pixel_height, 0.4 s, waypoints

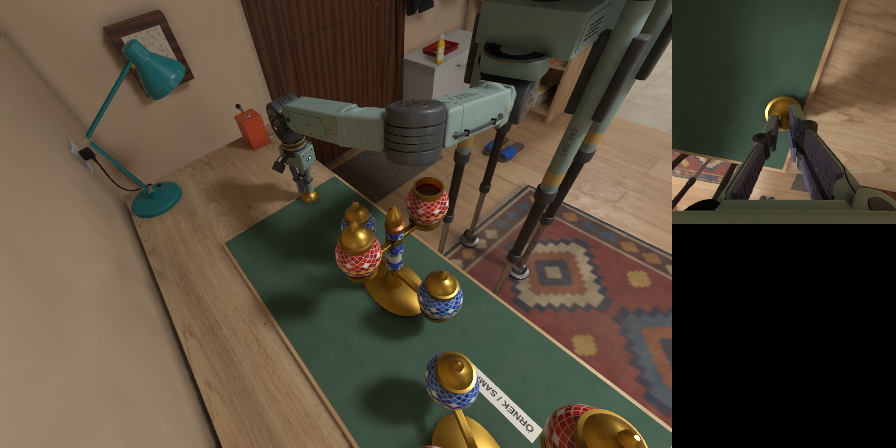R -175 605 689, 0 100 1, -79 -1 62, 12. Base. Camera 664, -11 75 65, 99 14 0

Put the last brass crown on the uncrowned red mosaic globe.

R324168177500500500496 B500500500
